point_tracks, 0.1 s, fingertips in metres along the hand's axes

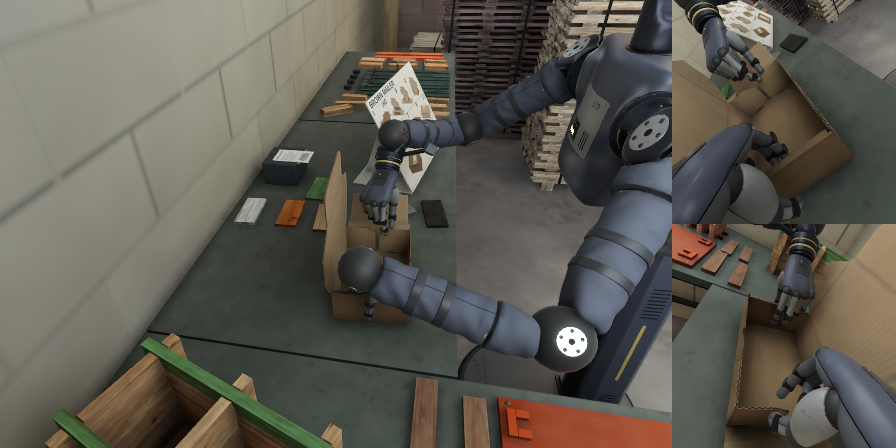R 125 9 1070, 16 88 44, -53 45 -72, 8, tips 14 30 124, 16 61 125, 6 44 65, -11 42 57, -22 40 52. L 69 164 909, 1 79 61, -13 60 -79, 36, tips 15 -21 125, 23 -72 125, 6 -72 125, -10 -39 68, -21 -39 59. Base. Camera 1528, -4 -82 -58
0: (381.4, 180.1, 1.017)
1: (389.9, 223.9, 1.080)
2: (384.6, 229.3, 1.060)
3 thumb: (0.014, 0.030, 0.124)
4 index: (0.016, 0.061, 0.125)
5 middle: (0.006, 0.044, 0.065)
6 ring: (-0.011, 0.042, 0.057)
7 little: (-0.022, 0.040, 0.052)
10: (371.4, 259.9, 0.836)
11: (367.7, 314.4, 0.887)
12: (369.8, 293.8, 0.931)
13 thumb: (0.015, -0.021, 0.125)
14 index: (0.023, -0.072, 0.125)
15 middle: (0.006, -0.072, 0.125)
16 ring: (-0.010, -0.039, 0.068)
17 little: (-0.021, -0.039, 0.059)
base: (0.000, 0.000, 0.000)

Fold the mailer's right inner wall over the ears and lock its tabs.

0: (380.2, 168.1, 1.000)
1: (392.2, 210.3, 1.074)
2: (380.5, 221.8, 1.031)
3 thumb: (0.015, 0.007, 0.125)
4 index: (0.015, 0.085, 0.125)
5 middle: (0.006, 0.044, 0.070)
6 ring: (-0.010, 0.041, 0.061)
7 little: (-0.022, 0.040, 0.056)
10: (369.1, 264.5, 0.847)
11: (367.7, 318.4, 0.897)
12: (369.9, 298.2, 0.940)
13 thumb: (0.015, -0.022, 0.125)
16 ring: (-0.011, -0.044, 0.079)
17 little: (-0.022, -0.039, 0.058)
